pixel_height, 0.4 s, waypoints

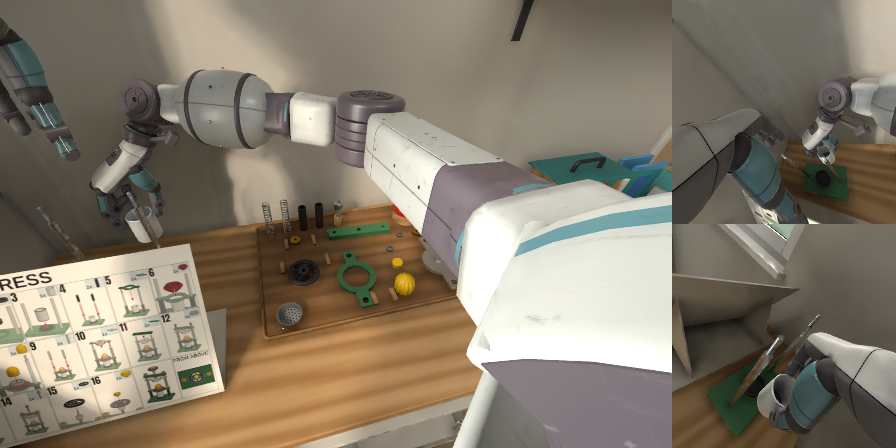R -450 444 528, 0 100 0, -79 0 -62, 32, tips 22 22 153, 22 92 154, 9 56 79. L -399 182 395, 0 100 0, 78 0 -62, 119, tips 22 14 152, 30 -130 154, 6 -130 154. Base. Head -52 42. Camera 637, 0 66 75, 100 0 0

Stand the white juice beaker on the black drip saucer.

R123246147500455501484t501515498i502486498m500499501 L046132455 B500500500
